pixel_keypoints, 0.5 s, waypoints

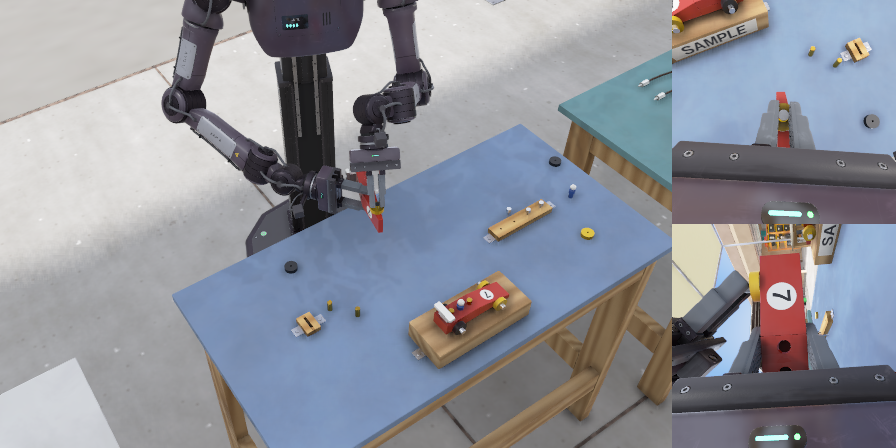R 75 -59 1777, 93 24 -26, 3 69 73, 44. L 93 -50 1703, 7 99 15, -100 7 -3, 11. Base. Camera 1396, -3 -68 -73

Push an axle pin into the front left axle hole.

R484446502530452505530475501 L537387500531466501549465501 B500500500
